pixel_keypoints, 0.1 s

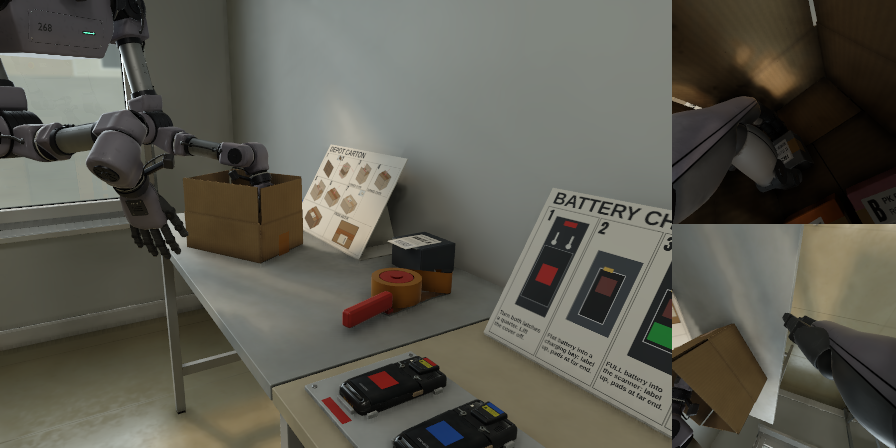R -366 -38 1050, 1 -13 99, 8 99 13, 30, tips 56 104 74, 30 143 97, 5 154 102, -20 144 97, -44 122 85. L -210 20 1401, -24 90 35, -83 -39 41, 47, tips 15 -14 124, 23 -76 125, 5 -76 126, -12 -43 56, -28 -40 51. Base. Camera 434, 1 -96 -26

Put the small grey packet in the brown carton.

R312481500t501501500i500500500m500500500l500500500 L436452500418501501437517499t500503500i500497500m500497500r500500500l500501500 B500500500
